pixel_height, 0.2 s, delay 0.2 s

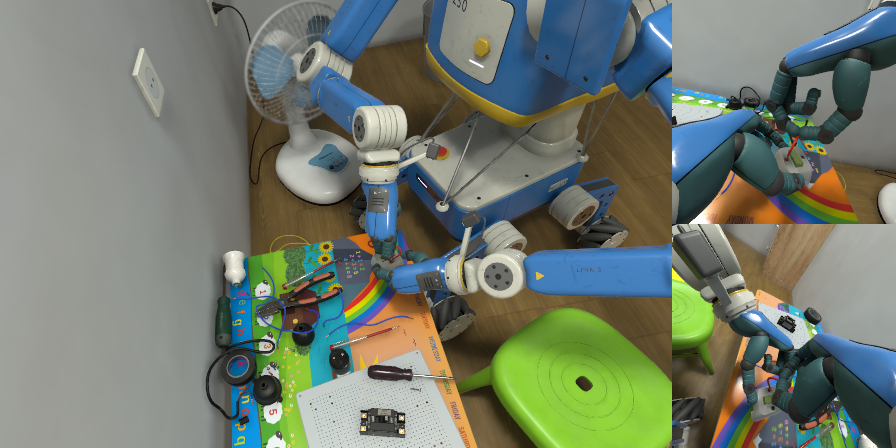R 31 643 457, 13 99 2, -28 6 -96, 0, tips 18 40 107, 19 51 109, 6 45 63. L 27 687 457, -39 58 72, 88 0 47, 26, tips 15 -18 124, 15 -73 125, 6 -45 63. Base. Camera 950, -9 77 63, 99 11 0

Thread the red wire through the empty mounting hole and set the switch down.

R390248305t500505497i501495497m500500500 L389261263500500500484t501488498i501511498m500500500 B500500500
